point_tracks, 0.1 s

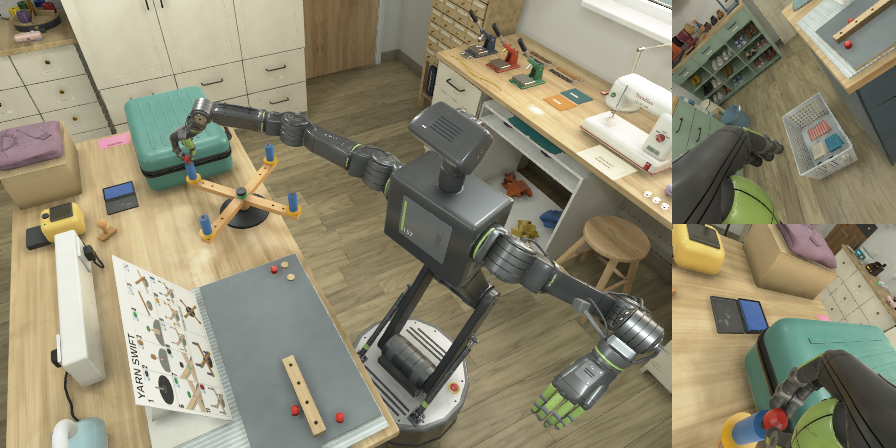R -520 -235 1570, 1 69 73, -94 -24 24, 15, tips 15 31 124, 24 61 125, 6 60 125, -10 43 56, -22 42 51. L 469 367 955, 0 69 72, 86 -38 36, 96, tips 15 12 123, 21 -106 124, 4 -106 125, -13 -107 122, -28 -104 102. Base. Camera 1150, 0 -69 -72
0: (176.9, 126.6, 1.483)
1: (190.2, 156.6, 1.566)
2: (181.6, 154.5, 1.574)
3: (0.015, 0.031, 0.124)
4: (0.024, 0.061, 0.125)
5: (0.006, 0.060, 0.125)
6: (-0.010, 0.043, 0.056)
7: (-0.022, 0.042, 0.051)
10: (577.7, 370.0, 0.869)
11: (574.2, 382.3, 0.976)
12: (537.0, 410.3, 0.935)
13: (0.015, 0.012, 0.123)
14: (0.021, -0.106, 0.124)
15: (0.004, -0.106, 0.125)
16: (-0.013, -0.107, 0.122)
17: (-0.028, -0.104, 0.102)
base: (0.000, 0.000, 0.000)

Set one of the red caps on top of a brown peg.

0: (177.2, 128.1, 1.486)
1: (188.6, 157.5, 1.571)
2: (183.6, 156.3, 1.576)
3: (0.016, 0.041, 0.121)
4: (0.023, 0.055, 0.123)
5: (0.006, 0.055, 0.123)
6: (-0.010, 0.043, 0.055)
7: (-0.021, 0.041, 0.051)
10: (577.8, 370.0, 0.869)
11: (574.2, 382.3, 0.976)
12: (537.0, 410.3, 0.935)
